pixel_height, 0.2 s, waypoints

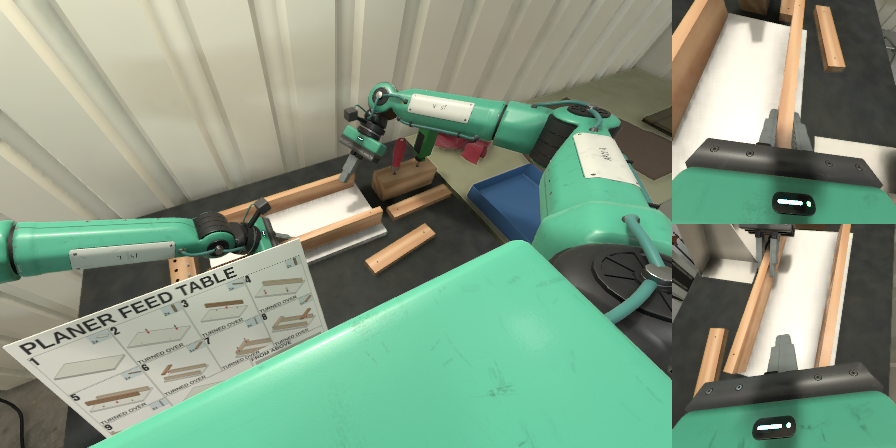R 23 505 510, -47 75 -47, -72 -1 70, 0. L -105 582 345, 66 69 30, 41 0 -91, 19. Base. Head -25 55. Camera 649, 0 82 58, 100 0 0

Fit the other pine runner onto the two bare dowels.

R344178143500503500500 L294244066500500500513 B500500500
